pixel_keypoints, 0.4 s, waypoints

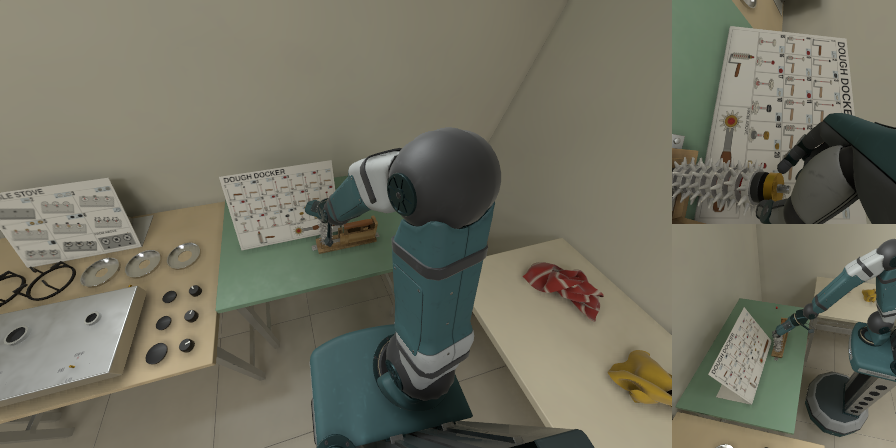R -44 -29 796, 26 17 95, -86 -39 31, 21, tips 15 22 124, 15 72 126, 6 44 74. Base. Head -10 50. Camera 778, 0 -64 -77

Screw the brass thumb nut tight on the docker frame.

R474494498491489504483486495t500500500i500489500m500500501
